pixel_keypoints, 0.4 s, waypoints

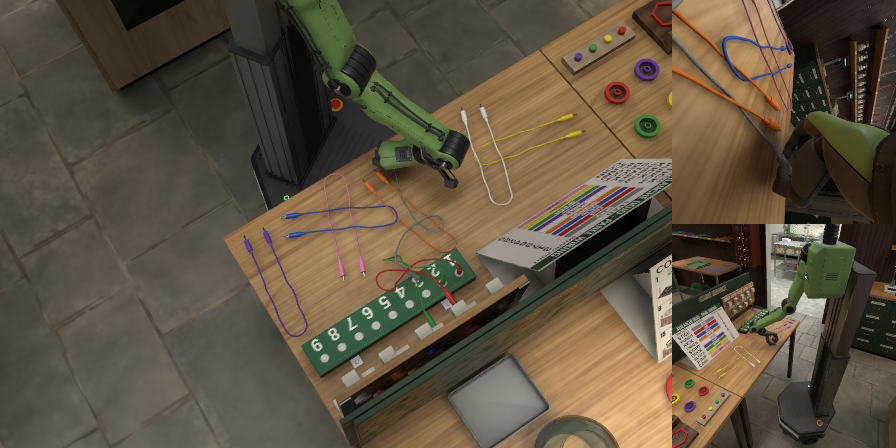R 129 -166 1861, -10 -21 97, -98 19 -6, 1, tips 18 33 106, 19 56 108, 6 44 73, -10 40 65. Base. Camera 2512, -6 -36 -93

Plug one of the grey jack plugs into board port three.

R563406499556394499549395499t500508496i501492495m500500496r500500495 B500500500
